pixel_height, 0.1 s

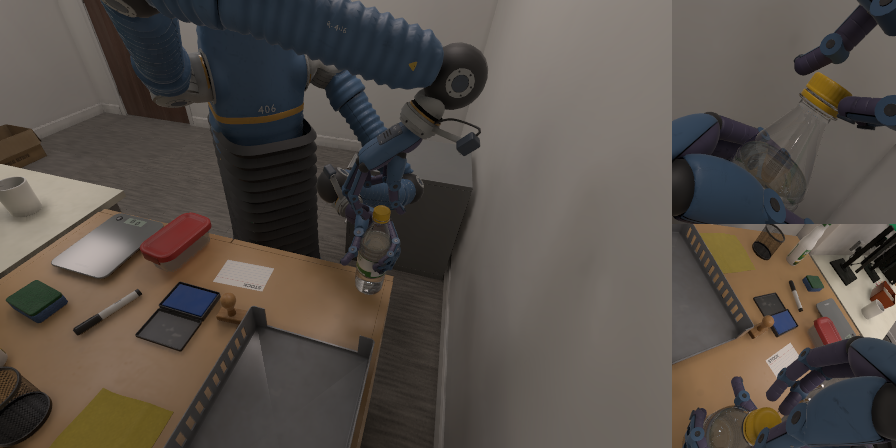R 93 347 475, 10 100 2, -99 10 -3, 48, tips 15 10 144, 25 74 142, 5 73 143, -9 33 64. L 70 452 445, -15 22 -96, -99 3 16, 51, tips 15 2 144, 23 -69 142, 5 -59 143, -11 -68 139. Camera 609, 1 63 78, 100 -2 0

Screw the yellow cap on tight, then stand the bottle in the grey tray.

R383207262500500500507t499496499i499502500m501505499r500499505 L367259158501500500485t501486502i499512498m500505498r500504499
